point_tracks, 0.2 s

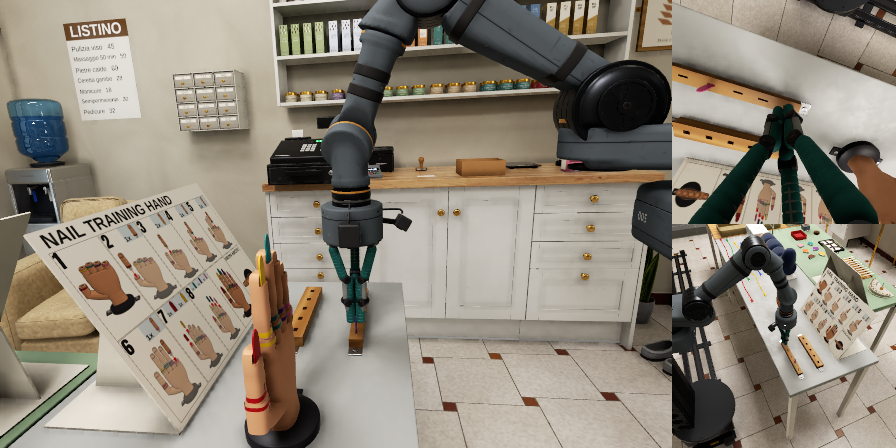R 35 159 673, 5 97 24, 80 11 -59, 3. Base. Camera 1127, -4 -97 -24
0: (352.4, 248.3, 0.645)
1: (349.5, 311.9, 0.680)
2: (360.4, 315.1, 0.667)
base: (0.000, 0.000, 0.000)

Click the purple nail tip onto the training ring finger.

0: (352.4, 244.4, 0.643)
1: (350.1, 308.5, 0.678)
2: (359.6, 311.3, 0.666)
